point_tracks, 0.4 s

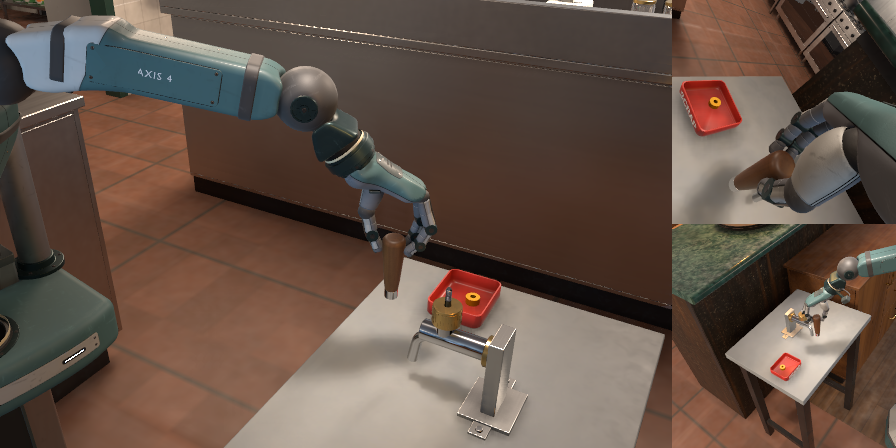R 79 26 906, 0 87 49, 100 0 -1, 25, tips 16 25 124, 24 65 125, 7 66 125. Camera 1490, -1 -87 -49
0: (397.1, 160.5, 0.847)
1: (376.5, 242.2, 0.906)
2: (410.2, 242.3, 0.905)
3: (0.016, 0.025, 0.124)
4: (0.024, 0.065, 0.125)
5: (0.007, 0.066, 0.125)

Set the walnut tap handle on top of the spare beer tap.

0: (437.1, 118.7, 0.769)
1: (418.6, 210.7, 0.829)
2: (443.0, 211.5, 0.827)
3: (0.016, 0.037, 0.121)
4: (0.023, 0.059, 0.124)
5: (0.006, 0.059, 0.122)
